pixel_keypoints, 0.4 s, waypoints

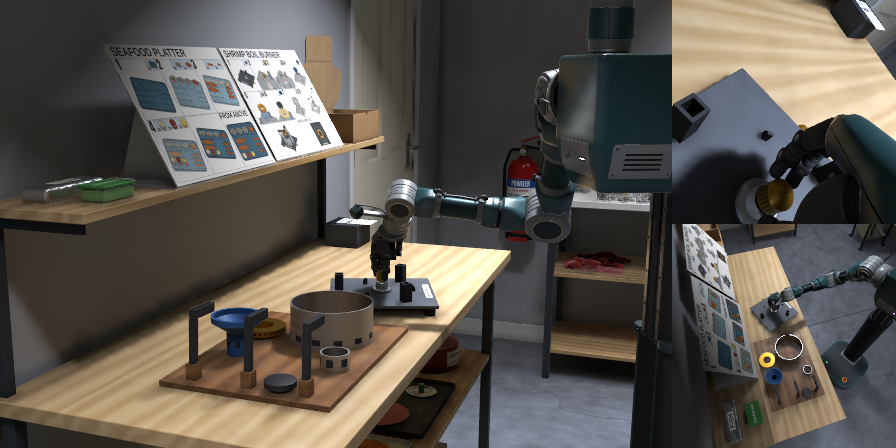R 111 118 2019, 0 98 19, -22 -19 96, 30, tips 16 25 124, 24 70 126, 6 70 125, -10 41 63, -22 40 56. Base. Camera 1390, 0 -98 -19

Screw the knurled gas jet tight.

R546499499553573506537570492t500500500i500500500m501500500r500500502l500500503 B500500500
